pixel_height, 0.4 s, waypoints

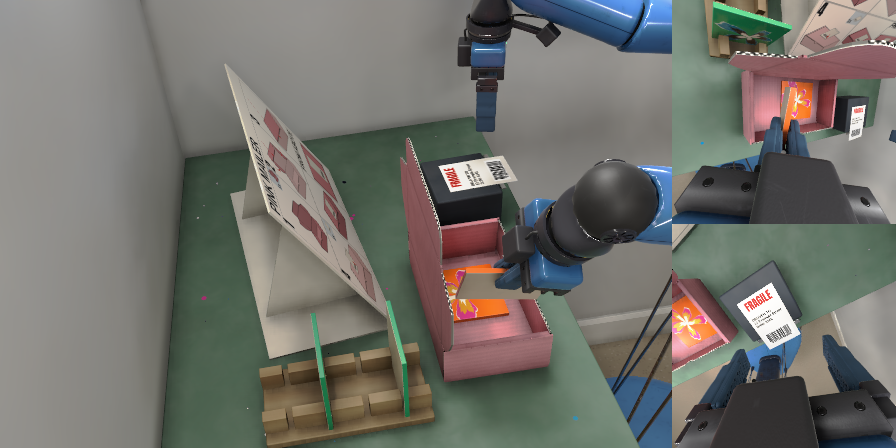R 181 624 1022, 0 100 0, 18 0 98, 94. L 149 632 644, -31 83 46, 5 -46 88, 10. Base. Camera 815, -6 64 77, 100 10 0

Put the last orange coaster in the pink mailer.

L481274123533491498490 B500500500
